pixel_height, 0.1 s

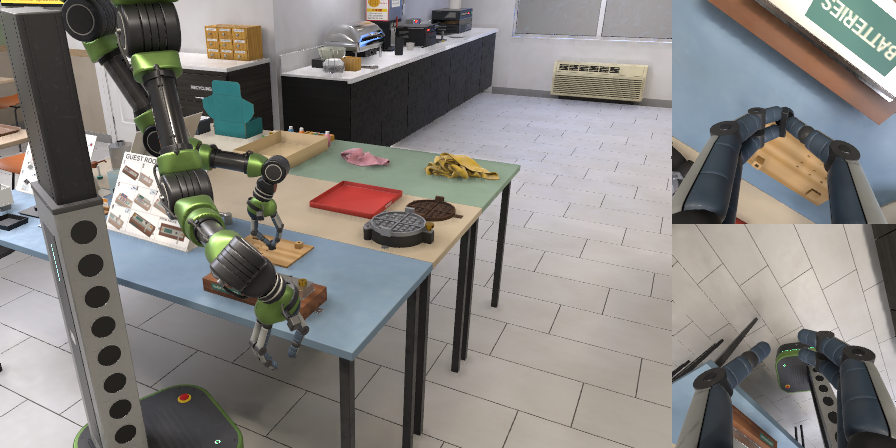R -120 696 958, 1 100 0, -83 1 -56, 30, tips 0 -24 146, 12 23 147, -12 23 146. L -218 784 1667, 18 98 -3, -98 18 3, 3, tips 0 10 145, 12 -10 146, -12 -10 146. Base. Camera 902, -1 40 92, 100 2 0

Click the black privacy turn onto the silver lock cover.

R281354205500500500501t500500500i500501500m500500500 L271243123507558506497t500486493i500512495m500511495 B500500500
